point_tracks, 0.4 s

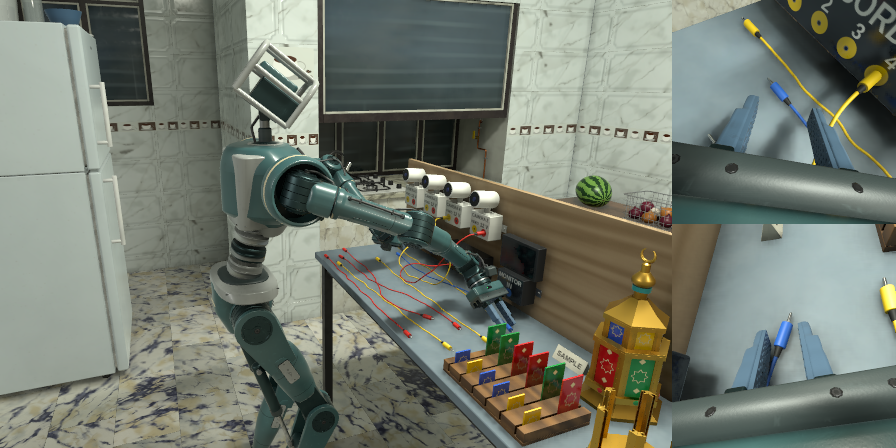R 479 280 1326, 41 78 -47, -86 15 -49, 29. L 230 89 1822, 38 39 84, 88 14 -46, 51. Base. Camera 663, 0 -96 -29
0: (481.3, 286.5, 1.382)
1: (510.9, 320.2, 1.338)
2: (499.1, 324.8, 1.313)
10: (385.5, 234.8, 1.721)
11: (403.1, 247.5, 1.806)
12: (385.9, 244.7, 1.838)
base: (0.000, 0.000, 0.000)

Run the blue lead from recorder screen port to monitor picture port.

0: (481.5, 287.2, 1.383)
1: (507.5, 322.4, 1.332)
2: (502.7, 324.3, 1.322)
10: (385.6, 234.8, 1.720)
11: (403.1, 247.6, 1.805)
12: (385.9, 244.7, 1.838)
